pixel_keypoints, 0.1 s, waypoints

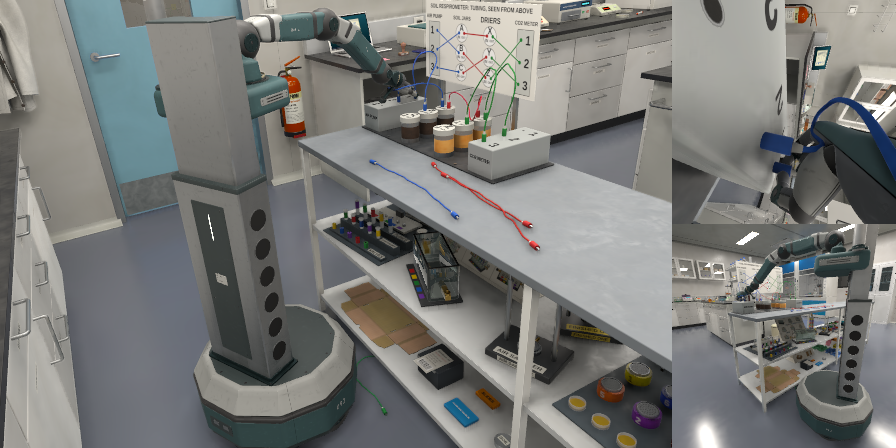R 326 -509 2160, 85 42 32, -7 -50 86, 0, tips 16 36 106, 18 58 108, 7 45 63. Base. Camera 1437, -8 -89 -44

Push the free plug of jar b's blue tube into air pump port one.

R556286500581309502580308498t503510495i502489494m500499502 B500500500
